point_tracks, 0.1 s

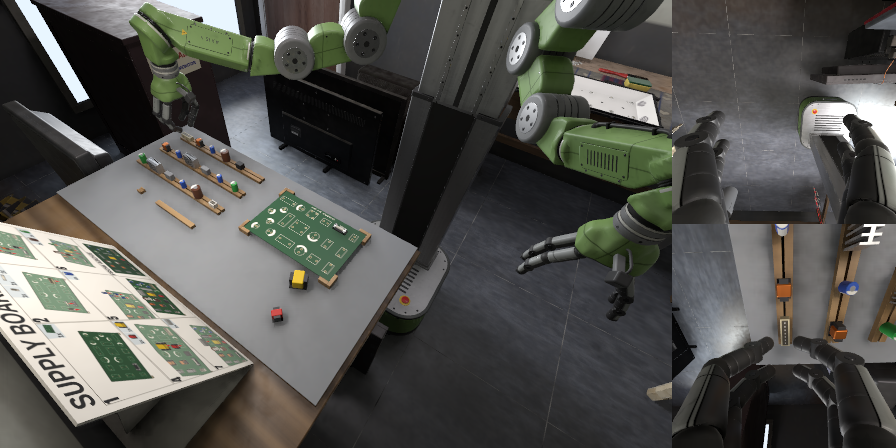R -447 -292 886, -18 56 81, -57 61 -55, 21, tips 18 -18 147, 18 18 146, -18 18 146, -18 -18 146. L 411 104 547, -5 65 76, -82 -46 34, 126, tips 18 74 147, 18 -74 147, -18 -74 147, -18 74 147. Base. Camera 579, 5 -65 -76
0: (168.7, 82.5, 0.789)
1: (185.1, 118.3, 0.897)
2: (173.1, 124.3, 0.875)
3: (0.018, -0.018, 0.147)
4: (0.018, 0.018, 0.146)
5: (-0.018, 0.018, 0.146)
6: (-0.018, -0.018, 0.146)
10: (618.2, 241.1, 0.455)
11: (524.8, 261.1, 0.571)
12: (613.6, 304.7, 0.522)
13: (0.018, 0.074, 0.147)
14: (0.018, -0.074, 0.147)
15: (-0.018, -0.074, 0.147)
16: (-0.018, 0.074, 0.147)
base: (0.000, 0.000, 0.000)

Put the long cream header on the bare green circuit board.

0: (169.4, 85.8, 0.796)
1: (185.3, 120.7, 0.905)
2: (173.3, 126.8, 0.882)
10: (618.4, 241.5, 0.455)
11: (525.0, 261.3, 0.571)
12: (613.8, 305.0, 0.522)
